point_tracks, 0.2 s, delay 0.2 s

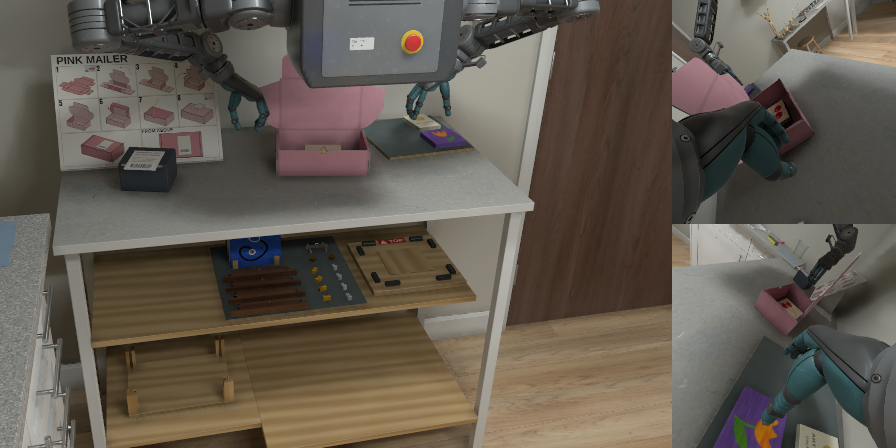R 269 -314 2147, -4 88 47, -95 12 -30, 93, tips 15 -7 125, 21 101 126, 4 101 125, -12 101 121. L -228 -255 1961, -4 88 48, -99 2 -11, 32, tips 15 -23 124, 21 -71 125, 4 -70 125, -13 -71 122. Base. Camera 1732, 4 -88 -47
0: (434.1, 70.9, 2.091)
1: (447.9, 110.8, 2.164)
2: (411.7, 113.8, 2.130)
3: (0.015, -0.007, 0.125)
4: (0.021, 0.101, 0.126)
5: (0.004, 0.101, 0.125)
6: (-0.012, 0.101, 0.121)
10: (245.9, 79.7, 1.903)
11: (236.7, 124.6, 1.958)
12: (257.0, 124.5, 1.964)
13: (0.015, -0.023, 0.124)
14: (0.021, -0.071, 0.125)
15: (0.004, -0.070, 0.125)
16: (-0.013, -0.071, 0.122)
base: (0.000, 0.000, 0.000)

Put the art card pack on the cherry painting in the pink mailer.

0: (430.6, 62.4, 2.183)
1: (443.7, 100.3, 2.259)
2: (410.0, 104.2, 2.220)
10: (246.0, 79.9, 1.904)
11: (236.7, 124.8, 1.958)
12: (257.1, 124.6, 1.964)
16: (-0.013, -0.072, 0.122)
